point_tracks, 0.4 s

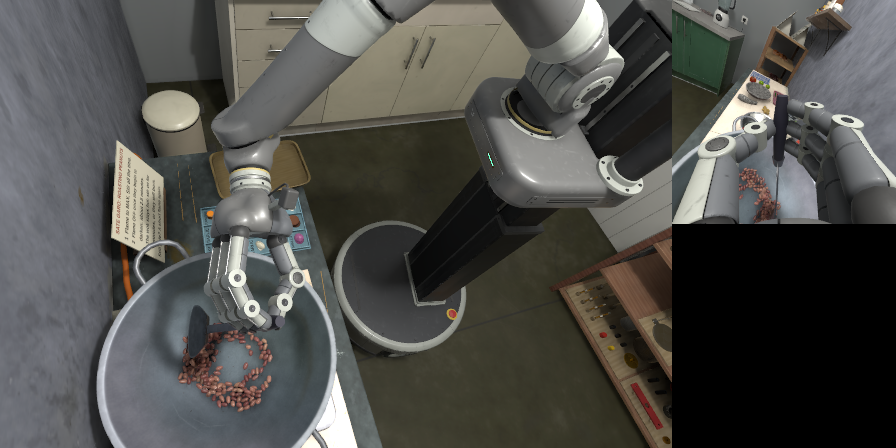R -103 123 499, 13 96 -26, -77 -7 -63, 9, tips 0 -22 175, 30 11 178, 0 11 178, -30 11 177. Base. Camera 950, 18 -48 -86
0: (252.7, 228.5, 0.531)
1: (268.4, 312.8, 0.509)
2: (248.9, 314.6, 0.490)
3: (0.000, -0.022, 0.175)
4: (0.030, 0.011, 0.178)
5: (0.000, 0.011, 0.178)
6: (-0.030, 0.011, 0.177)
base: (0.000, 0.000, 0.000)

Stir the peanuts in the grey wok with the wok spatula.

0: (259.0, 234.1, 0.545)
1: (271.3, 316.6, 0.524)
2: (258.4, 318.1, 0.512)
3: (0.000, 0.007, 0.161)
4: (0.030, -0.004, 0.171)
5: (0.000, -0.007, 0.169)
6: (-0.030, -0.003, 0.171)
